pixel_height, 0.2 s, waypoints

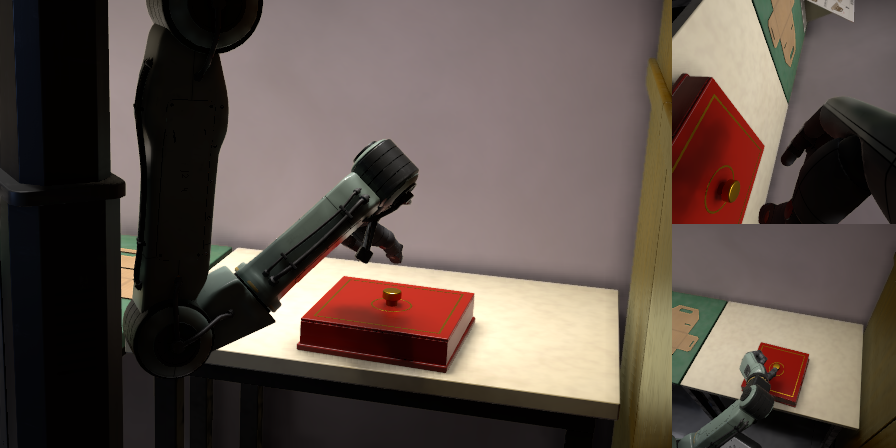R 77 453 1552, 46 65 60, -78 -1 62, 32, tips 20 21 148, 20 90 149, 8 53 89, -13 49 79. Base. Camera 609, 1 26 97, 100 -4 0

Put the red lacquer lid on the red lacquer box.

R373247159500500502499t500499500i500501500m500500500r500500500 B501500500
